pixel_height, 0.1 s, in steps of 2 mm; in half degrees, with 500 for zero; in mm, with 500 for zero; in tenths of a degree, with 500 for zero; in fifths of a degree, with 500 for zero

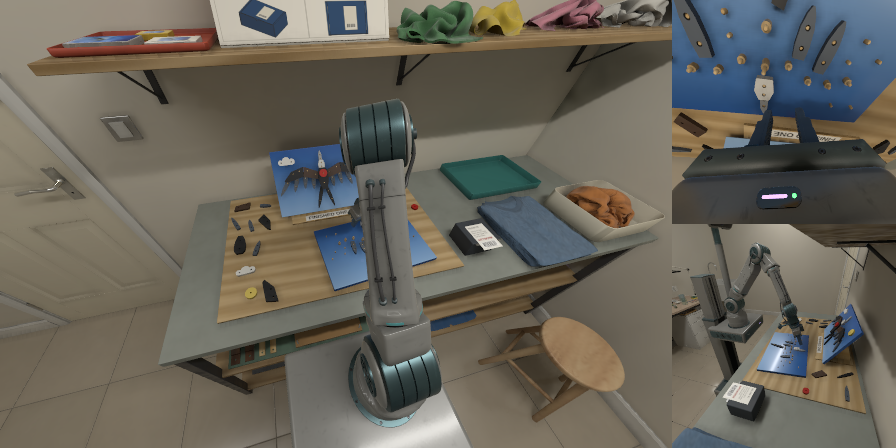R 87 635 603, -17 95 27, -85 0 -53, 32. Base. Head -14 47. Camera 1543, 0 73 68, 100 0 0

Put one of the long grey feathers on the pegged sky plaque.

R342218459496455496500 E500500
